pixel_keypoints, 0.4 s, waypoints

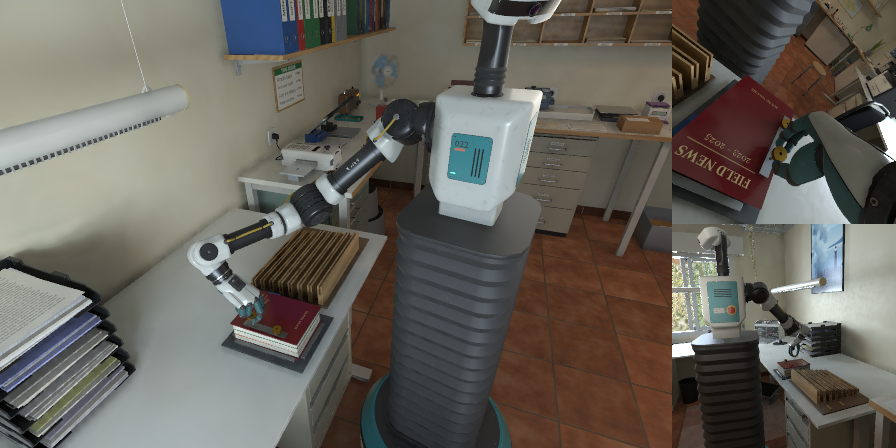R -240 257 1049, 4 86 51, 92 17 -36, 19, tips 15 30 124, 24 64 125, 6 63 125, -10 43 56, -22 42 51. Base. Camera 864, -4 -86 -51

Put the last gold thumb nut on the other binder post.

R408588504411636502419639507t501512497i499491498m501495498r500500500l500500500 B500500501
